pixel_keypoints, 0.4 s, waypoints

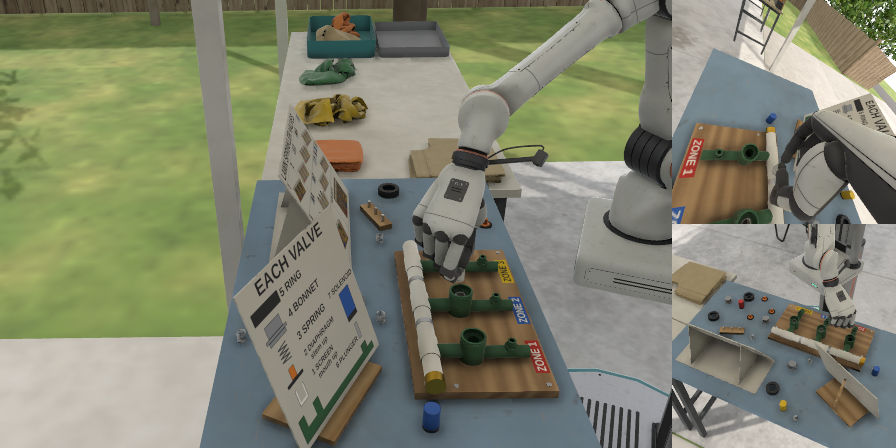R 221 88 1226, 4 82 58, -51 51 -69, 4, tips 24 47 155, 26 81 157, 9 62 94, -14 58 84, -31 58 76. Base. Camera 1723, -1 -86 -51

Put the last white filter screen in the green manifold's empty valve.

R641547478635620480634630481t501504499i501495498m500500500r500500500l501500500
